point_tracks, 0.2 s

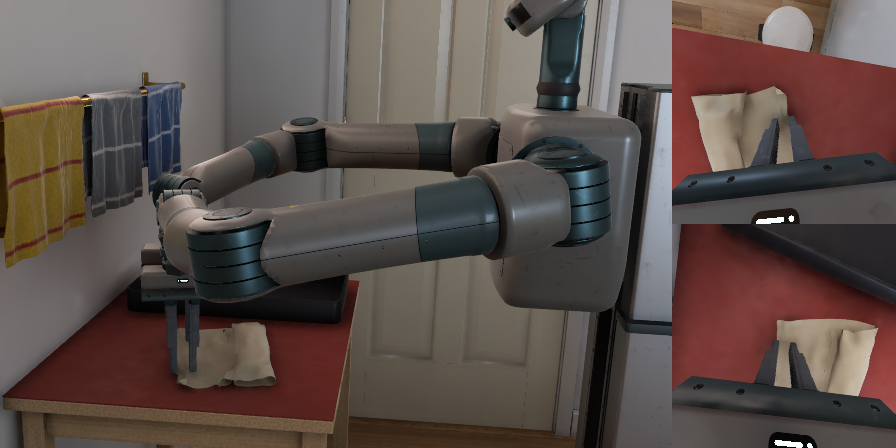R -286 201 1387, -3 97 23, 99 0 14, 19. L -255 233 1258, -4 97 22, -97 1 -22, 19. Base. Camera 539, 3 -97 -23
0: (178.5, 269.7, 1.359)
1: (168.5, 332.5, 1.384)
2: (190.2, 332.1, 1.389)
10: (181.6, 293.8, 1.231)
11: (170.2, 363.0, 1.253)
12: (194.2, 361.8, 1.262)
base: (0.000, 0.000, 0.000)

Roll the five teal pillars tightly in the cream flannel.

0: (178.7, 271.4, 1.360)
1: (168.6, 334.0, 1.385)
2: (190.2, 333.7, 1.391)
10: (181.7, 295.9, 1.232)
11: (170.2, 365.0, 1.254)
12: (194.2, 363.7, 1.263)
